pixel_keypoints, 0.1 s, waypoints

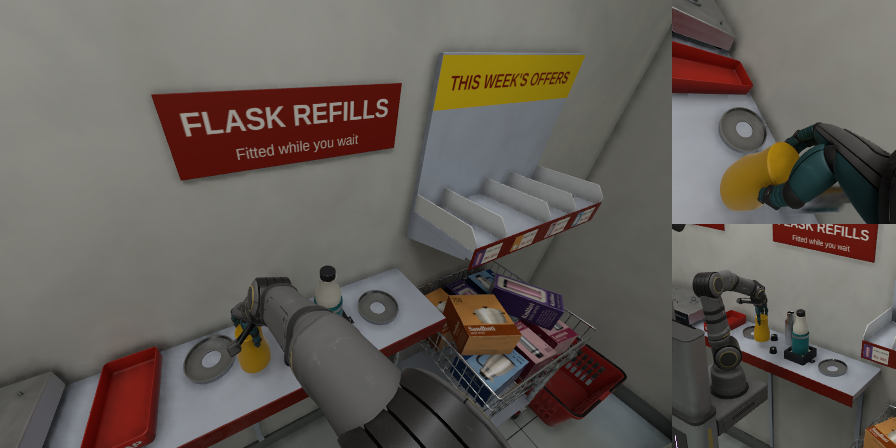R -192 245 580, 0 85 53, -74 -36 57, 49, tips 13 10 105, 18 71 105, 4 71 105. Base. Camera 653, 0 -84 -54

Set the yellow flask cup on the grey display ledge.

R407626537423690541410667526t502530493i499480497m501487498 B500500500
